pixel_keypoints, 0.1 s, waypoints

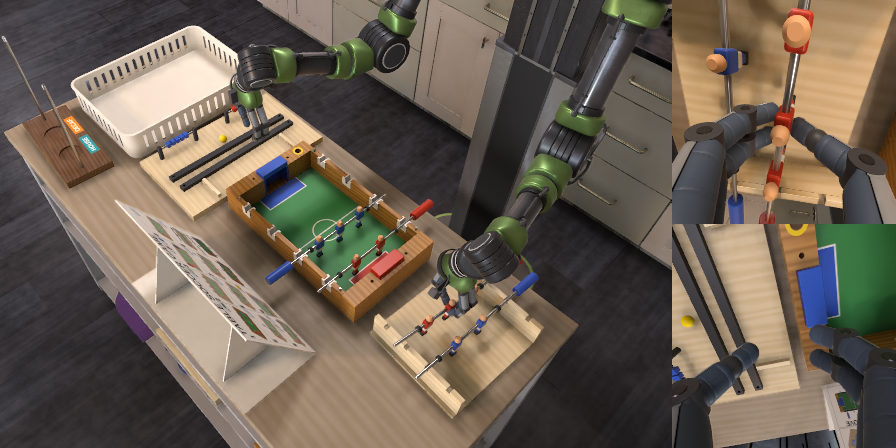R -211 -243 1464, 1 64 77, 58 62 -52, 43, tips 0 -30 145, 12 30 146, -12 29 147. L 252 175 1260, 5 68 73, -65 -54 54, 8, tips 0 12 144, 12 -12 147, -12 -13 147. Base. Camera 2056, 1 -62 -78

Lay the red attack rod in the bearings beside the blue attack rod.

R410298500409345502424367499t500501500i500500500m500500500 L607525478599576478606584481t500476487i500521490m500520491 B500500500
